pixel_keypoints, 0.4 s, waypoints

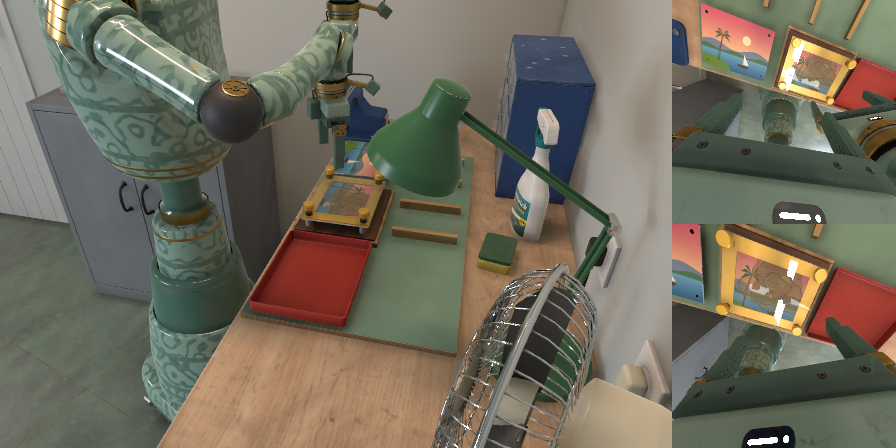R -11 -155 1062, 0 83 56, 27 54 -80, 110. L 17 -323 1108, 1 83 56, -17 55 -82, 110. Base. Camera 1534, -1 -83 -56

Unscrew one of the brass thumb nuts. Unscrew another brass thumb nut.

R492305499486369499502409500 L507191499 B542496476
